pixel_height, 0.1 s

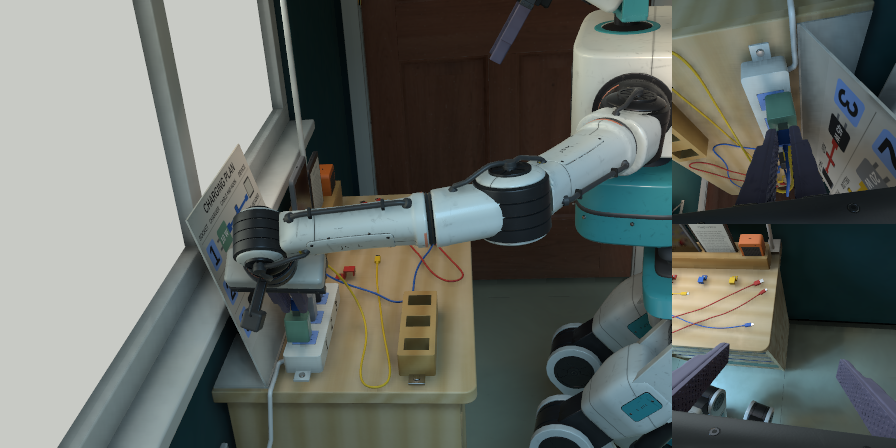R 293 431 1612, -52 85 -6, 17 17 97, 128. L -126 611 992, 4 76 65, -99 -6 12, 15. Camera 709, -5 44 90, 99 10 0

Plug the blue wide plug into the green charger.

R496053278500500500500 L292307092503500495485
